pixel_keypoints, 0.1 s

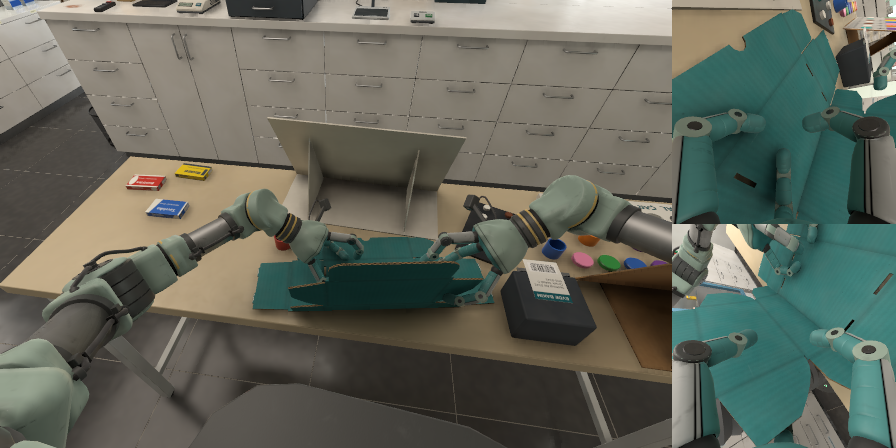R 182 92 587, -79 51 34, 61 64 46, 67, tips 0 -42 144, 35 21 144, -36 21 143. L 34 90 736, 81 49 33, 58 -55 -60, 45, tips 0 30 133, 26 -16 133, -26 -15 133. Base. Camera 611, 0 -70 -71

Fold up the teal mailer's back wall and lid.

R657505536584533558609576530t500500501i500500500m507497499 L470525511524551505503574511t500500500i506488503m499496501 B500500500
